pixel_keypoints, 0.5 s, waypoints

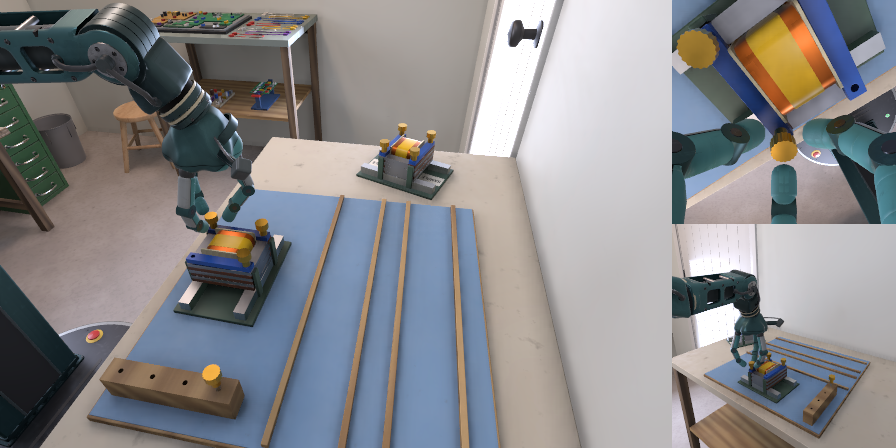R -185 -15 577, -10 79 61, -97 7 -25, 31, tips 0 -24 152, 20 12 152, -20 12 152. Base. Camera 455, -3 -77 -64

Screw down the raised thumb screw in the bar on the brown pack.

R358364517381471519365494475t500502499i497498498m502498499 B500500500
